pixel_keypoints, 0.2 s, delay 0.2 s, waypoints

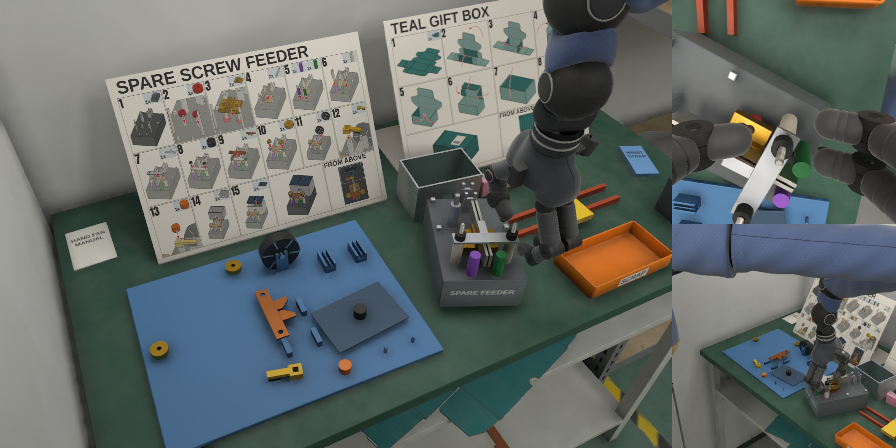R 266 13 879, -1 64 77, 43 70 -58, 42, tips 0 -34 159, 15 30 160, -15 32 161. Base. Camera 734, 0 -73 -69

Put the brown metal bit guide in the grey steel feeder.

R702425499666488501693536497t500498500i500505500m500503500 B500500500
